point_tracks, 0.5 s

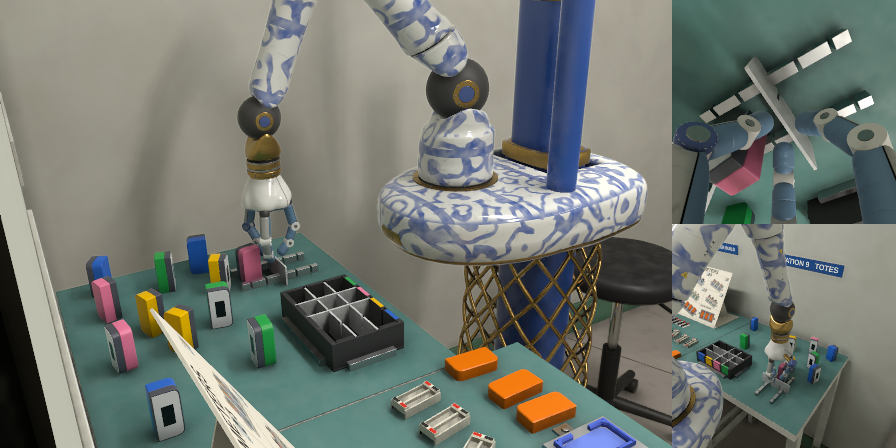R -120 49 1208, 5 92 39, 85 17 -51, 21, tips 0 -18 146, 16 10 147, -16 9 147. Base. Camera 553, -4 -92 -38
0: (265.0, 188.7, 1.162)
1: (262.0, 247.4, 1.218)
2: (279.4, 251.6, 1.197)
3: (0.000, -0.018, 0.146)
4: (0.016, 0.010, 0.147)
5: (-0.016, 0.009, 0.147)
base: (0.000, 0.000, 0.000)

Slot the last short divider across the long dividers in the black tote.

0: (266.2, 194.8, 1.165)
1: (266.9, 254.1, 1.216)
2: (275.5, 256.3, 1.206)
3: (0.000, -0.009, 0.147)
4: (0.007, 0.004, 0.147)
5: (-0.007, 0.004, 0.147)
